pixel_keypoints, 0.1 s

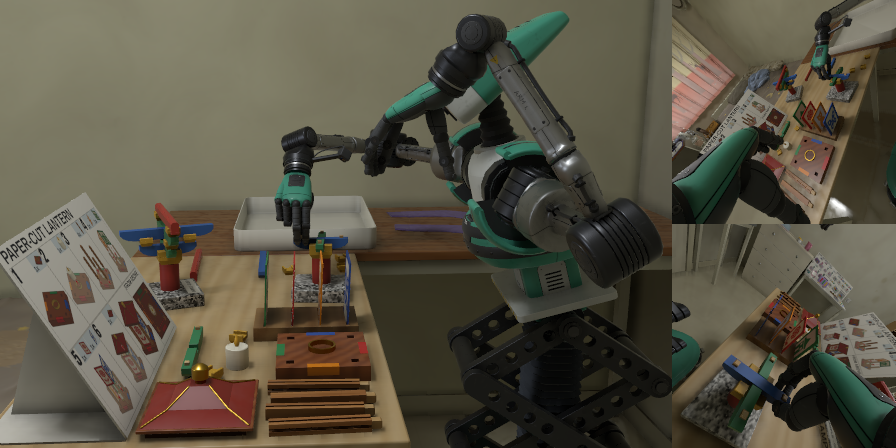R -72 28 1580, -2 98 20, -3 19 -98, 11, tips 15 33 124, 23 59 125, 6 59 125, -10 38 59, -21 40 54. L 115 -81 1111, 0 97 22, 86 11 -51, 96, tips 15 12 123, 21 -106 124, 4 -106 125, -13 -107 122, -28 -104 102. Base. Camera 498, 0 -98 -22

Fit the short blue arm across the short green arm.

R466435500466517497465520503t501510497i499495498m500495498r500500500l500500500 L577296500 B500500500
